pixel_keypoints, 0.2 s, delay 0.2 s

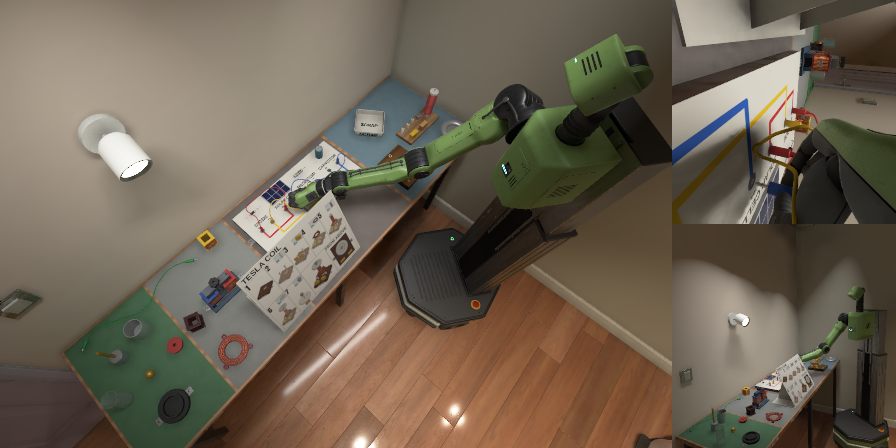R -174 -112 1365, -68 -23 69, -60 72 -35, 0, tips 18 35 106, 19 55 108, 7 45 62, -10 43 56. Base. Camera 1238, 1 -44 -90

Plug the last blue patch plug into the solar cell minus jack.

R473466502457453503453461500t501510495i502491495m500499501r500500499
